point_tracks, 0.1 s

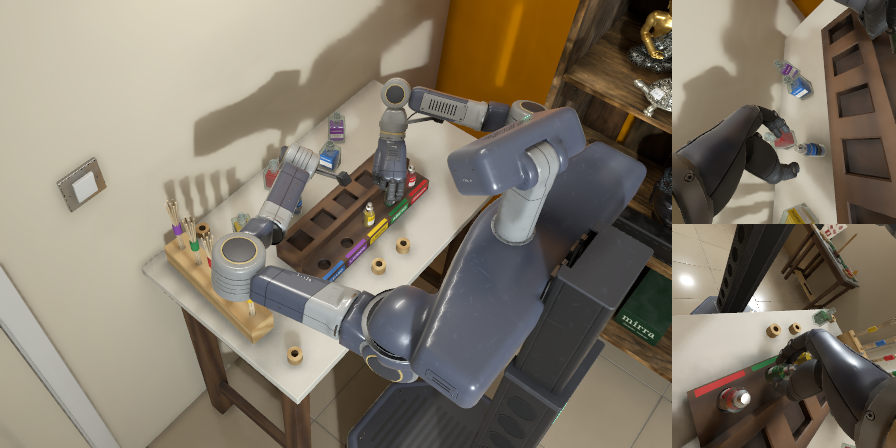R 135 -78 1693, -5 60 80, -3 80 -60, 20, tips 15 29 124, 24 62 125, 6 66 125, -10 43 56, -22 42 51. L -94 -96 1655, -27 54 80, -18 79 -59, 50, tips 15 -15 124, 24 -79 126, 6 -79 125, -10 -41 66, -21 -39 59. Base. Camera 1382, 1 -60 -80
0: (398.0, 156.1, 1.597)
1: (391.7, 183.7, 1.705)
2: (391.9, 196.6, 1.681)
3: (0.015, 0.029, 0.124)
4: (0.024, 0.062, 0.125)
5: (0.006, 0.066, 0.125)
6: (-0.010, 0.043, 0.056)
7: (-0.022, 0.042, 0.051)
10: (306.9, 149.7, 1.558)
11: (291.6, 193.0, 1.634)
12: (298.0, 170.4, 1.675)
13: (0.015, -0.015, 0.124)
14: (0.024, -0.079, 0.126)
15: (0.006, -0.079, 0.125)
16: (-0.010, -0.041, 0.066)
17: (-0.021, -0.039, 0.059)
base: (0.000, 0.000, 0.000)

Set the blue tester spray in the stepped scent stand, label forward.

0: (397.6, 157.2, 1.600)
1: (391.3, 187.1, 1.704)
2: (391.4, 195.1, 1.689)
3: (0.015, 0.035, 0.123)
4: (0.024, 0.061, 0.125)
5: (0.006, 0.061, 0.123)
10: (306.9, 149.7, 1.558)
11: (291.6, 193.0, 1.634)
12: (297.9, 170.4, 1.675)
14: (0.024, -0.080, 0.125)
15: (0.006, -0.080, 0.125)
